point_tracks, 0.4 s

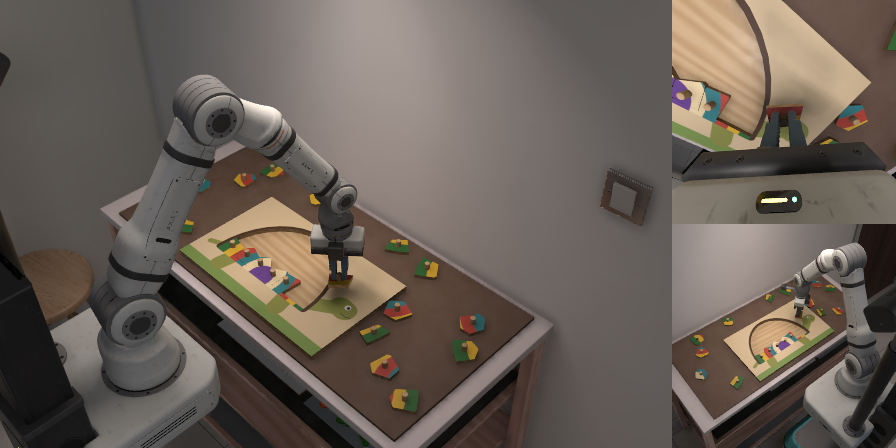R 7 109 1728, 4 77 64, 99 5 -11, 11. Base. Camera 2068, -3 -77 -64
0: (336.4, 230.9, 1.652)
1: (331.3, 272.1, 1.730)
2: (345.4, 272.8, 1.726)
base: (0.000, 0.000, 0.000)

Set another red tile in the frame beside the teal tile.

0: (302.0, 230.6, 1.656)
1: (301.3, 273.7, 1.728)
2: (309.5, 270.6, 1.735)
